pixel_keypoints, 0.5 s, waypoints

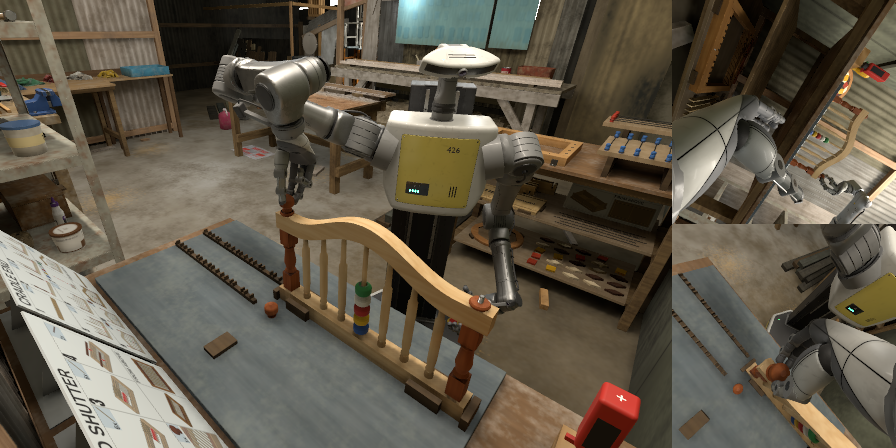R -106 -58 790, -16 97 18, 38 -11 92, 27, tips 15 28 134, 26 71 135, 7 71 135, -11 44 66. L 393 256 1111, -60 -58 -55, 39 -81 43, 104, tips 9 10 133, 25 -112 135, 6 -113 135, -11 -113 131. Base. Camera 1395, 2 -87 -49

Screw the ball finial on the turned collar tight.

R468383468444457520458462480t500511497i499495500m499495498r500501495 L640647500 B500500500
